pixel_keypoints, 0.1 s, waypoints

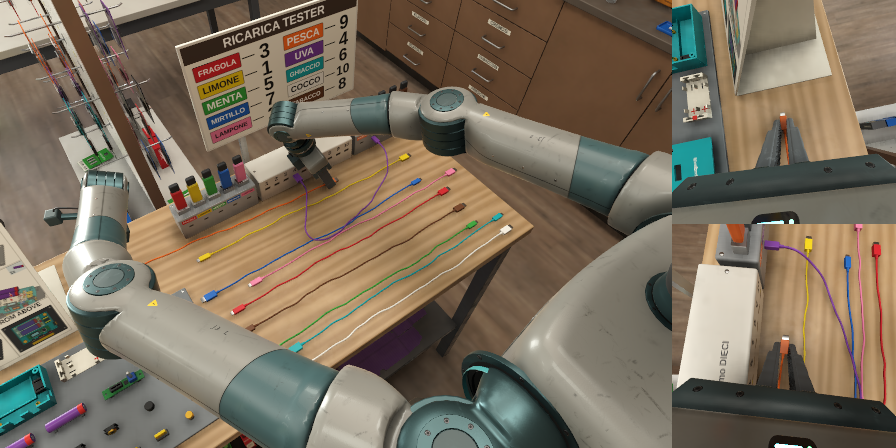R -21 -114 1160, 33 39 86, 51 69 -51, 15. L -515 122 976, -34 71 61, -52 -69 51, 11. Base. Camera 876, 1 -60 -80

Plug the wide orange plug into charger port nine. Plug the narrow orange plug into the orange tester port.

R476380454488412459493418467 L272492438270543446270555450 B500499500
